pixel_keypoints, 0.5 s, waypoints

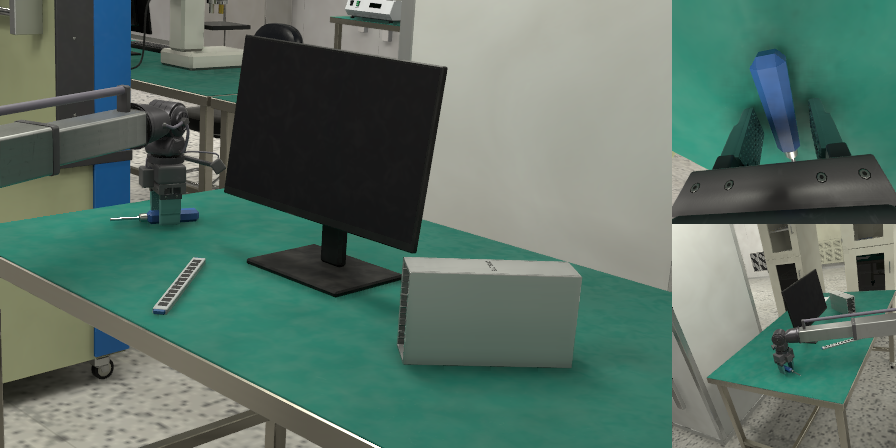R -325 -18 2060, -5 96 26, 41 26 -87, 50. Base. Camera 552, 5 -96 -26

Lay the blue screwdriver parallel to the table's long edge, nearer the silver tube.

R330392500327480493333488507 B500500500
